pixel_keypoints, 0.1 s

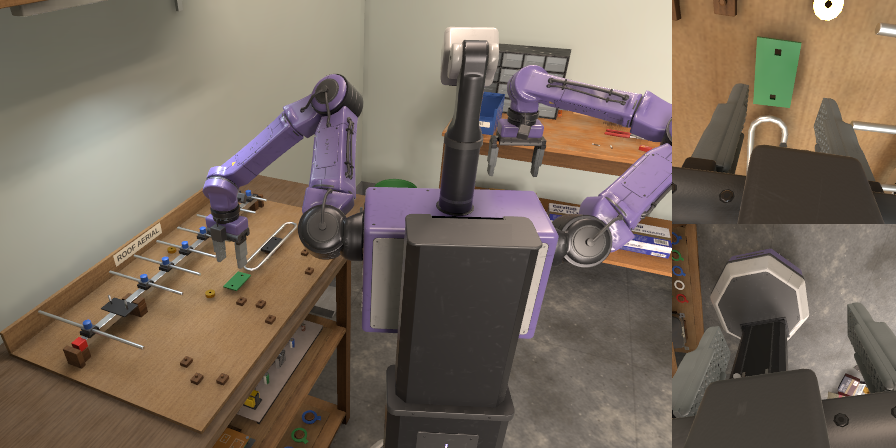R 433 -133 1287, 1 85 52, 100 3 -6, 94. L -265 89 1334, 0 86 51, -89 -23 39, 54. Base. Camera 859, -1 -85 -52

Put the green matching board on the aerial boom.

R683349500 L394504508388558508412568510 B500500500
